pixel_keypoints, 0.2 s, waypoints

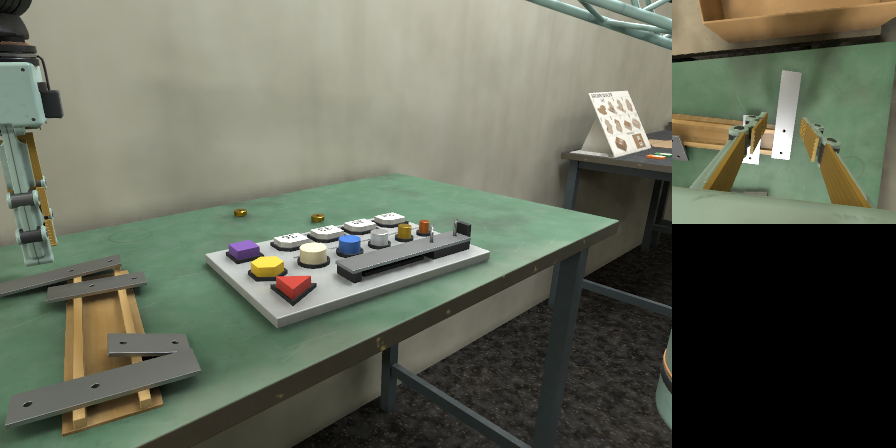R -428 22 676, 2 95 31, -44 -27 86, 66. Base. Camera 1153, 0 -95 -31

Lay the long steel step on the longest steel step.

R187408505202545505206517504 B500500500
